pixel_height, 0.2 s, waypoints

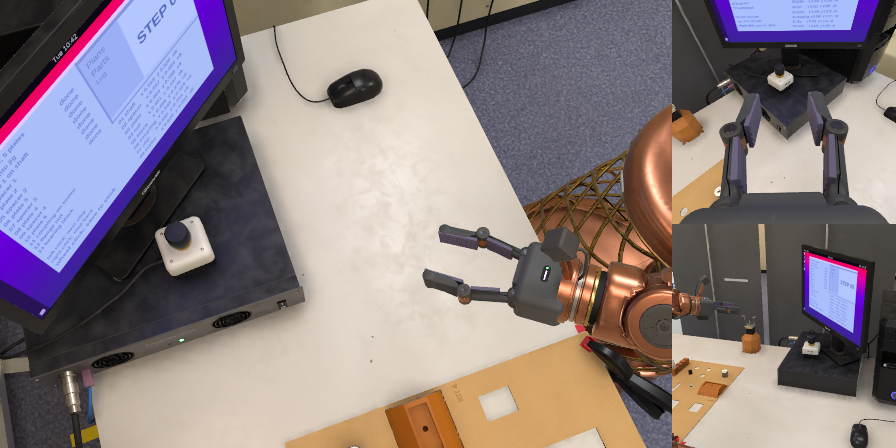R 119 667 227, -90 26 35, 37 3 93, 44. Camera 1076, 0 93 37, 100 0 0

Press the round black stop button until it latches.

R369235366497474480470
